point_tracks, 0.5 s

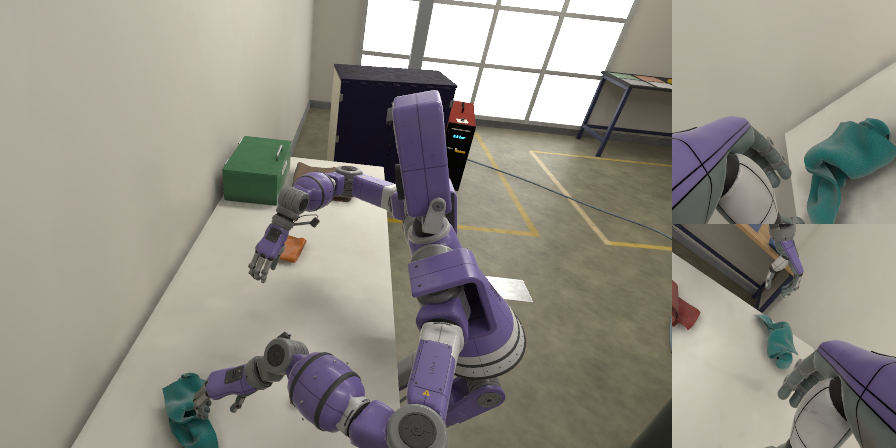R -198 139 1224, -26 81 53, -37 42 -83, 50, tips 15 14 124, 21 79 125, 4 79 125, -12 80 122. L -250 394 917, -27 83 49, 96 20 19, 39, tips 15 -20 124, 21 -74 125, 4 -74 126, -13 -75 121. Base. Camera 991, 9 -83 -54
0: (274.4, 238.4, 1.160)
1: (272.7, 264.9, 1.253)
2: (260.5, 277.3, 1.195)
3: (0.015, 0.014, 0.124)
4: (0.021, 0.079, 0.125)
5: (0.004, 0.079, 0.125)
6: (-0.012, 0.080, 0.122)
10: (227.8, 367.7, 0.858)
11: (233.7, 405.9, 0.923)
12: (206.0, 402.7, 0.911)
13: (0.015, -0.020, 0.124)
14: (0.021, -0.074, 0.125)
15: (0.004, -0.074, 0.126)
16: (-0.013, -0.075, 0.121)
base: (0.000, 0.000, 0.000)

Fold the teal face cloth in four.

0: (274.4, 238.4, 1.160)
1: (272.7, 264.8, 1.253)
2: (260.5, 277.3, 1.195)
3: (0.015, 0.015, 0.124)
10: (235.5, 376.3, 0.900)
11: (230.7, 412.9, 0.960)
12: (204.5, 413.3, 0.931)
13: (0.015, -0.019, 0.124)
